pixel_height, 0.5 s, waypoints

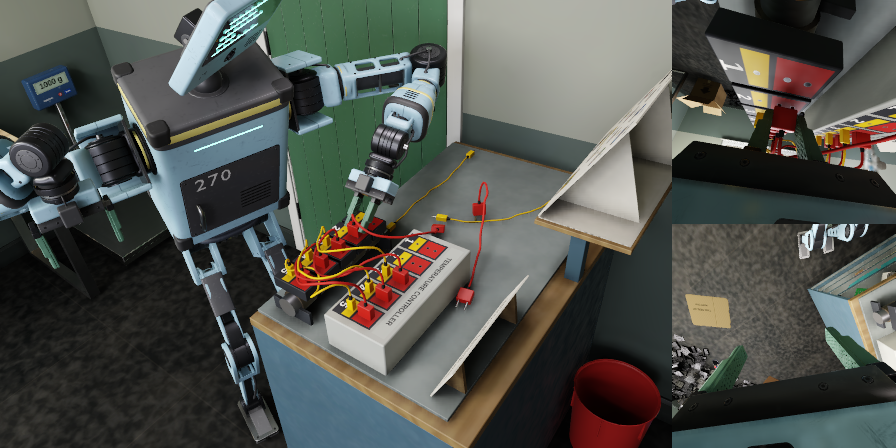R -536 626 823, 0 100 0, 85 0 52, 110. L -42 808 1056, -45 70 -55, 77 -1 -64, 31. Base. Camera 936, -7 60 80, 99 11 0

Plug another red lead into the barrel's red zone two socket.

R086247310 L355232109502500499487
